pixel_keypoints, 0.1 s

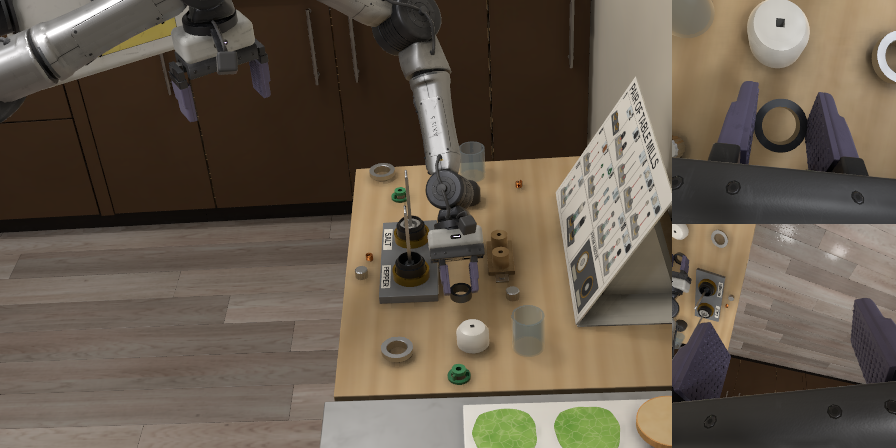R -147 -169 1436, 11 81 57, -89 34 -31, 94. L 222 112 1932, 10 98 -17, -99 11 5, 38. Base. Camera 2127, -11 -81 -57

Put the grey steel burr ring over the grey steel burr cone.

R372183500 L610466491609567490636560492 B500500500
